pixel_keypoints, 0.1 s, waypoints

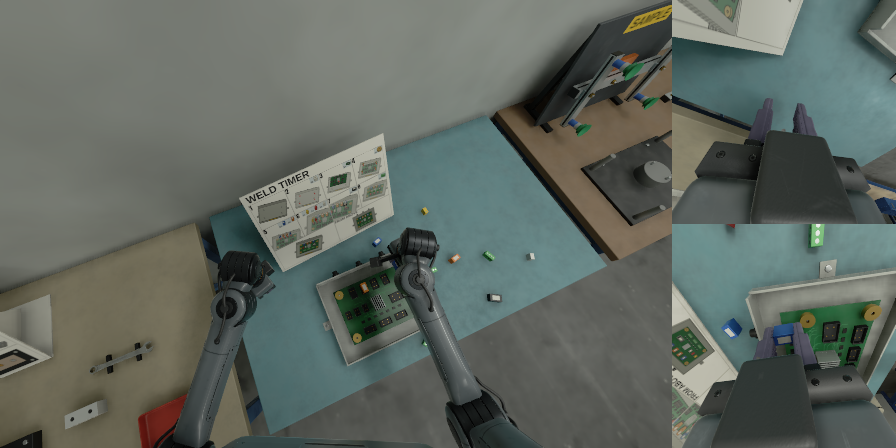R 182 120 799, 0 36 93, 44 84 -32, 27. L -203 169 768, 0 36 93, 65 71 -27, 32. Base. Camera 1714, 0 -36 -93

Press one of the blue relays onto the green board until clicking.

R562559496550563494556580498 L416575500434597500423577500 B500500500
